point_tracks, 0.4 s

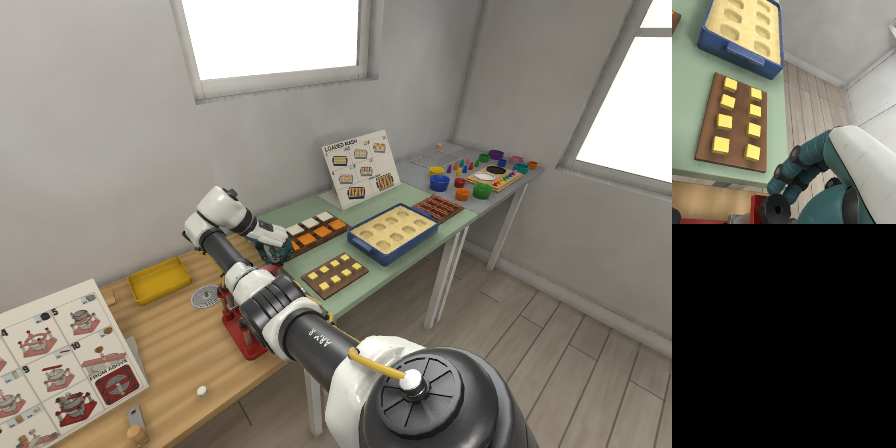R -166 95 803, 0 83 56, 96 -16 24, 23, tips 14 25 124, 24 62 126, 6 63 126, -10 40 66, -21 39 59. Base. Camera 746, 0 -83 -56
0: (269.4, 221.2, 0.735)
1: (267.2, 258.7, 0.797)
2: (282.7, 255.7, 0.808)
3: (0.014, 0.025, 0.124)
4: (0.024, 0.062, 0.126)
5: (0.006, 0.063, 0.126)
6: (-0.010, 0.040, 0.066)
7: (-0.021, 0.039, 0.059)
base: (0.000, 0.000, 0.000)

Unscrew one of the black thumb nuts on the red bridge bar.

0: (269.3, 221.1, 0.735)
1: (270.6, 258.8, 0.797)
2: (279.0, 255.6, 0.808)
3: (0.016, 0.037, 0.122)
4: (0.023, 0.057, 0.124)
5: (0.006, 0.058, 0.124)
6: (-0.010, 0.040, 0.063)
7: (-0.020, 0.039, 0.056)
